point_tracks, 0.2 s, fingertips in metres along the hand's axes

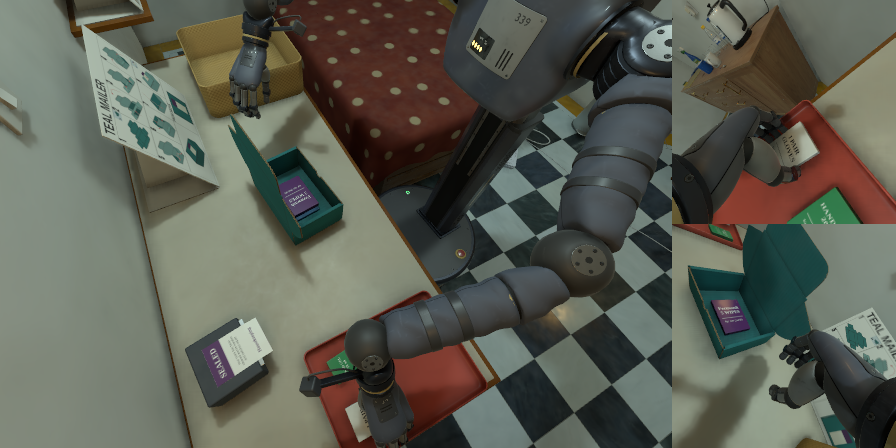R -195 -306 784, -3 48 88, -35 82 -45, 44, tips 15 18 124, 21 76 125, 4 76 125, -13 77 121, -27 78 110. L 69 365 577, -3 48 88, -38 -82 44, 55, tips 15 -10 124, 21 -80 125, 4 -80 125, -13 -79 122, -28 -76 109. Camera 1513, 3 -48 -88
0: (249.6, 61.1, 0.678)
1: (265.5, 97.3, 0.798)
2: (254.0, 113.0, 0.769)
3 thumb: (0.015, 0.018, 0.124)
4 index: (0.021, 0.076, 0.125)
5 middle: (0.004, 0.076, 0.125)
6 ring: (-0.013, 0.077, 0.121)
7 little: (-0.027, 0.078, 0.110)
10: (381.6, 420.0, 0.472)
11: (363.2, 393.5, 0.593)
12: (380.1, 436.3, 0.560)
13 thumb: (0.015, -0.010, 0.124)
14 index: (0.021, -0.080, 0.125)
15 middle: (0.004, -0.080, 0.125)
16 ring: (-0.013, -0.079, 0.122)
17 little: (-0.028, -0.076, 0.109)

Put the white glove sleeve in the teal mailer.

0: (249.9, 60.9, 0.678)
1: (265.7, 97.0, 0.798)
2: (254.3, 112.8, 0.769)
3 thumb: (0.016, 0.018, 0.124)
6 ring: (-0.013, 0.076, 0.121)
7 little: (-0.028, 0.078, 0.109)
10: (379.8, 394.3, 0.453)
11: (364.0, 375.2, 0.572)
12: (375.4, 410.9, 0.545)
13 thumb: (0.016, -0.026, 0.123)
14 index: (0.021, -0.072, 0.124)
15 middle: (0.004, -0.075, 0.124)
16 ring: (-0.013, -0.077, 0.122)
